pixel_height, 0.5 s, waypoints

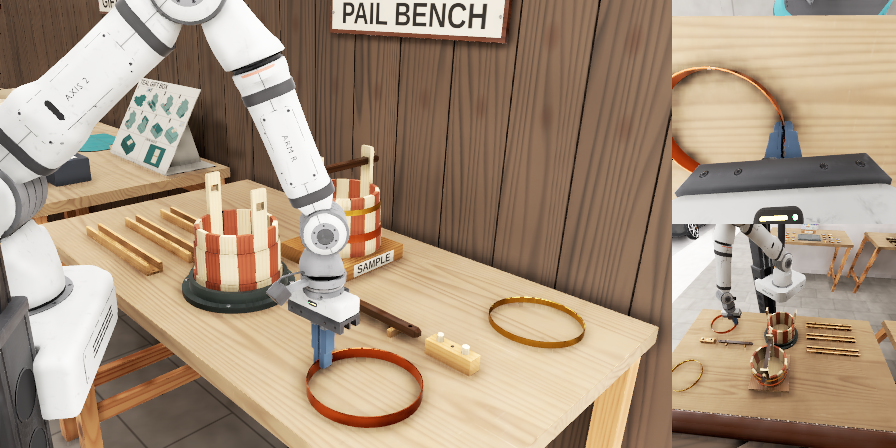R -14 530 816, 0 100 0, -75 0 67, 2. Base. Camera 547, 0 35 94, 100 -1 0

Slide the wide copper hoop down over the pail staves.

R321330065500499500498 B500500500
